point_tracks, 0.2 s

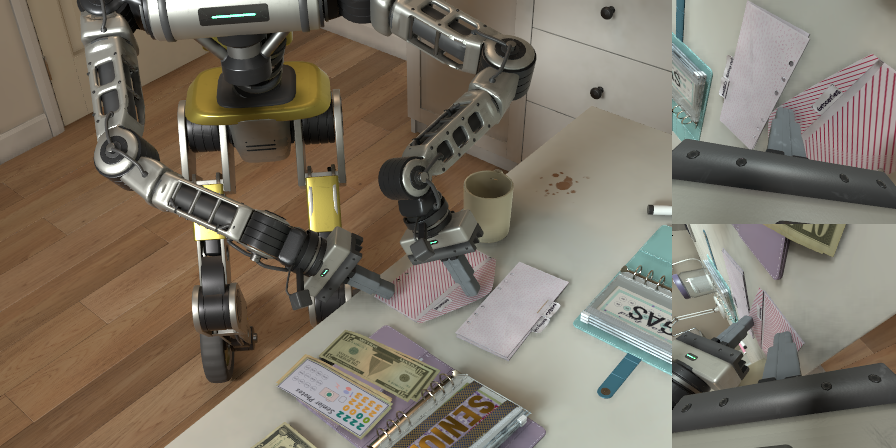R 77 102 1393, 87 41 27, -49 66 57, 0. L 207 96 1378, 51 78 36, -76 21 61, 0. Camera 976, -6 -77 -63
0: (316.9, 257.4, 1.361)
1: (387.9, 284.5, 1.388)
2: (381.2, 292.4, 1.399)
10: (432.7, 224.6, 1.334)
11: (464.0, 286.4, 1.384)
12: (475.1, 284.2, 1.372)

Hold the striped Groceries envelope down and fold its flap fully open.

0: (317.1, 260.4, 1.365)
1: (387.4, 287.8, 1.393)
2: (380.2, 296.0, 1.405)
10: (433.6, 226.7, 1.335)
11: (464.8, 288.5, 1.385)
12: (475.9, 286.3, 1.373)
